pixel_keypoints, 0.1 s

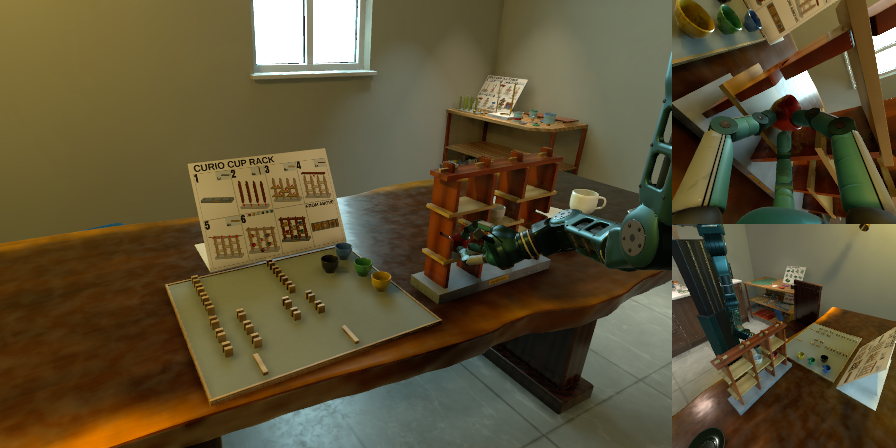R 318 49 1094, -46 -3 89, 69 -64 34, 22, tips 0 -20 152, 17 10 152, -17 10 152. Base. Camera 605, 2 -92 -39

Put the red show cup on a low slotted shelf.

R668534502624535503633521500t500502499i499499500m502499500 B500500500
